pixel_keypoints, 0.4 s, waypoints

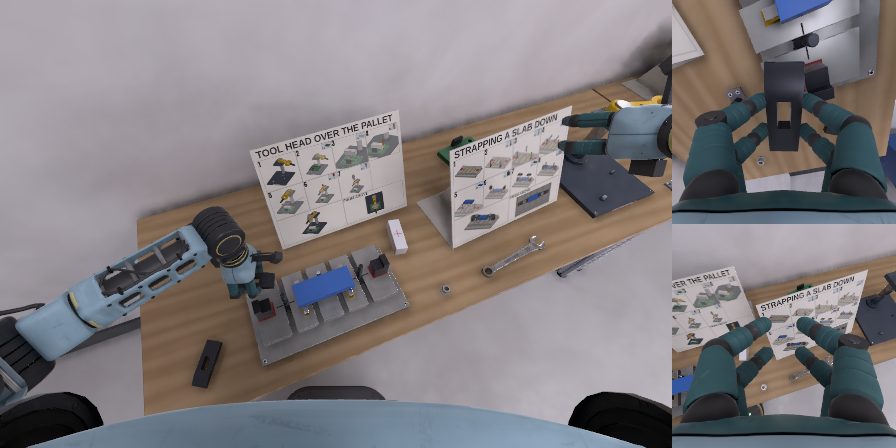R 389 -145 470, -7 -29 95, 100 -7 5, 24, tips 19 -20 131, 19 20 131, -19 20 131, -19 -20 131. L -198 130 688, 0 53 85, 5 85 -53, 29, tips 19 23 130, 19 -23 131, -19 -22 131, -19 23 131. Base. Head 0 57. Camera 1587, 0 -54 -84

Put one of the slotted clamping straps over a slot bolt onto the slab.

R829363500731364501755361500i500500500m500500500r500499500 L432567471443609481439588469t500474489i500537480m500538479r500463480 B500500500
